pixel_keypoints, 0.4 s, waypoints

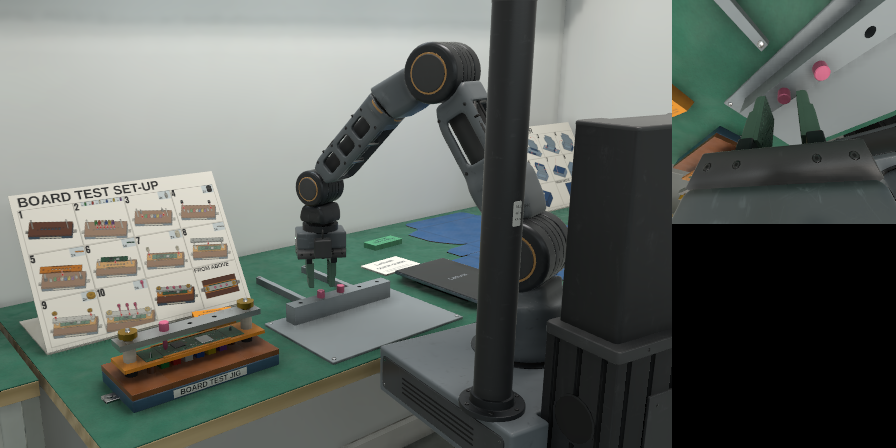R -30 110 1352, 0 97 25, 99 -4 14, 29. Base. Camera 1322, -1 -97 -25

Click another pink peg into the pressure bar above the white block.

R483511504472598504496596504 B500500500
